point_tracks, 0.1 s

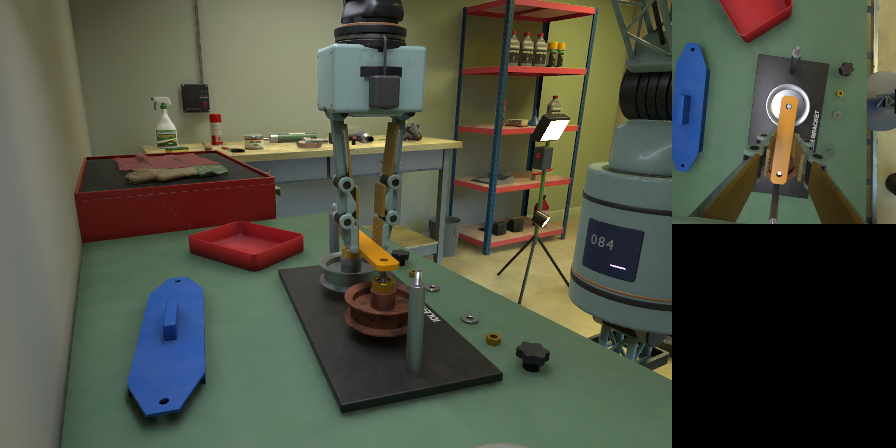R 42 12 623, 0 96 27, 96 -8 27, 29. Camera 314, 0 -96 -28
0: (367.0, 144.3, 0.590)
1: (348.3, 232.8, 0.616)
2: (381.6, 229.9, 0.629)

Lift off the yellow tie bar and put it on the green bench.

0: (353.6, 129.3, 0.578)
1: (345.6, 219.3, 0.608)
2: (359.5, 218.2, 0.614)
